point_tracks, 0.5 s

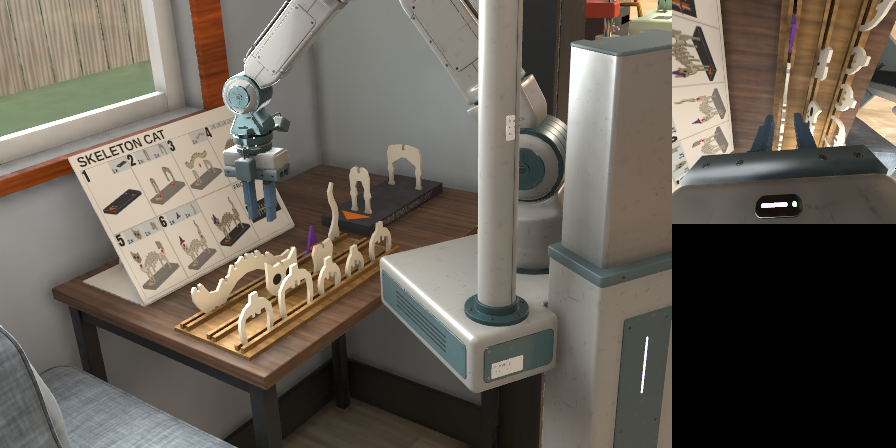R -135 -20 1425, 7 92 38, 89 11 -44, 28. Base. Camera 1430, -7 -92 -39
0: (253.7, 148.9, 1.380)
1: (250.2, 210.6, 1.436)
2: (272.3, 213.2, 1.415)
base: (0.000, 0.000, 0.000)

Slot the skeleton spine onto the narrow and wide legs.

0: (235.1, 189.6, 1.358)
1: (233.7, 249.5, 1.417)
2: (252.6, 254.9, 1.389)
